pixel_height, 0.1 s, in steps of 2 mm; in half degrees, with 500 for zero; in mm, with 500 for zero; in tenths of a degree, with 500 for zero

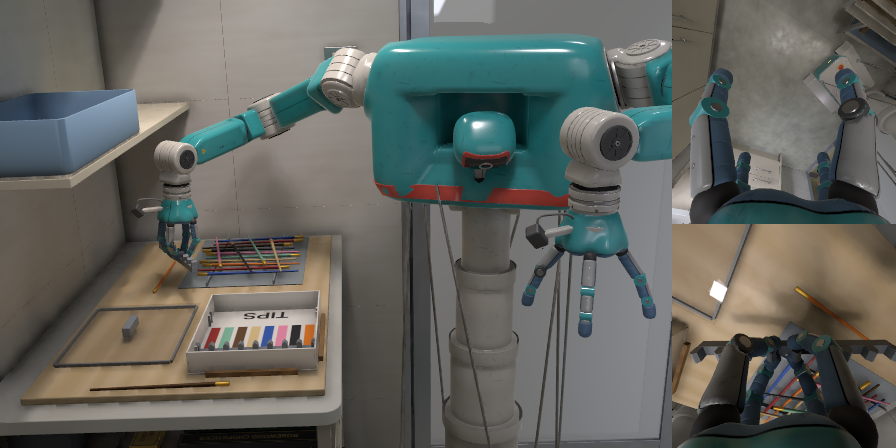R -366 508 1477, -6 100 -4, 23 6 97, 14, tips 0 -13 121, 14 0 122, 0 14 123, -14 0 122. L 305 377 837, 0 100 0, -94 0 35, 126, tips 0 73 123, 73 0 123, 0 -73 123, -73 0 123. Base. Camera 1387, -1 29 96, 100 4 0

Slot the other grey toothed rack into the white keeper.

R194254444502476496487t500518488i472500480m500472479r527500481 L586303505 B500500500
